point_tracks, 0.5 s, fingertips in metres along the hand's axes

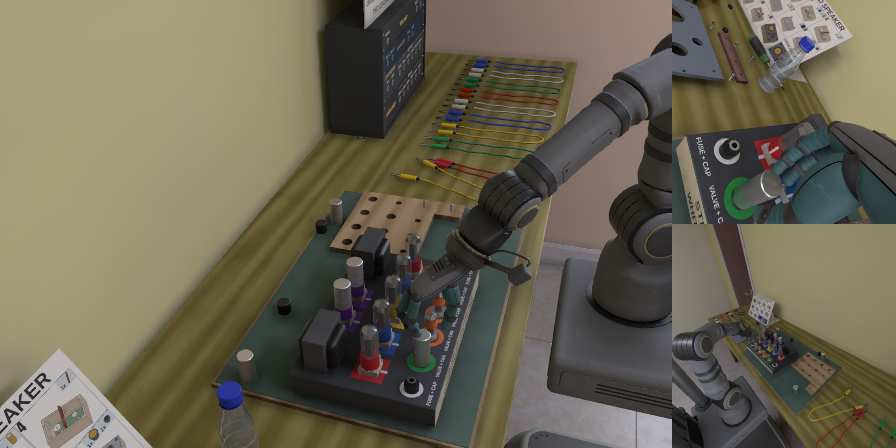R 136 147 951, 5 83 55, -98 14 -11, 30, tips 12 18 105, 18 60 106, 3 60 105. Base. Camera 781, -5 -83 -55
0: (431.7, 258.1, 0.885)
1: (446.2, 322.1, 0.954)
2: (412.7, 327.4, 0.948)
3 thumb: (0.012, 0.018, 0.105)
4 index: (0.018, 0.060, 0.106)
5 middle: (0.003, 0.060, 0.105)
base: (0.000, 0.000, 0.000)

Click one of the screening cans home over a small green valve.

0: (437.4, 267.0, 0.896)
1: (451.2, 329.7, 0.965)
2: (418.6, 334.9, 0.960)
3 thumb: (0.012, 0.019, 0.105)
5 middle: (0.004, 0.060, 0.105)
